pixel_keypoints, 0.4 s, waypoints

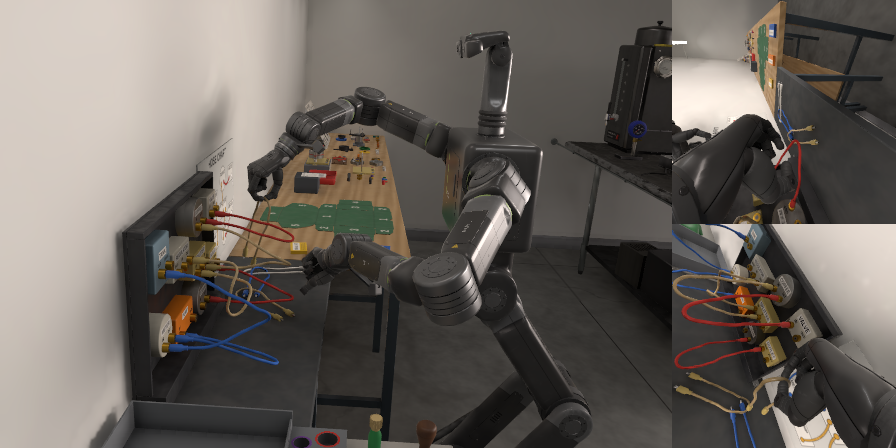R -191 -56 1562, -18 94 28, -77 5 -64, 0, tips 18 36 106, 19 53 108, 7 45 63, -10 43 56, -22 42 51. L -77 151 1430, -73 59 34, -21 28 -94, 10, tips 17 -30 107, 18 -65 108, 6 -44 74, -10 -40 66, -22 -39 60. Base. Camera 1513, 4 -95 -29

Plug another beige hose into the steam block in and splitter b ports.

R432398499430465501421465498t501507497i502493496r500500500l500500500 L504551499466597502468591497t500500500i500500500m500501500r500500500l500500500 B500501500
